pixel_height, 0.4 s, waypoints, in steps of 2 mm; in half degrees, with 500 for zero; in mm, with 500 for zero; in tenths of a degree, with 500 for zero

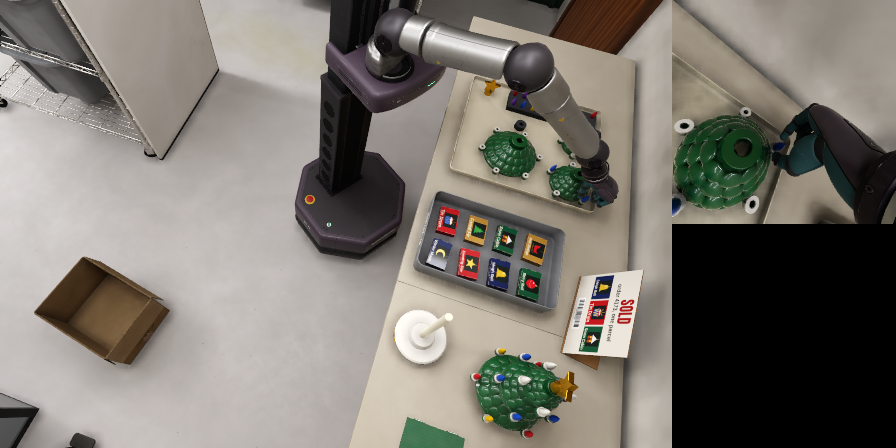R 824 1064 586, 0 100 0, 96 0 -28, 12, tips 15 28 124, 15 66 125, 7 44 66, -10 42 59, -22 41 53. Base. Camera 1953, 4 91 41, 100 -5 0

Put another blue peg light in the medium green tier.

R597171472500509500501t500499500i500500500m500500505r500498506l500499504 B500500500
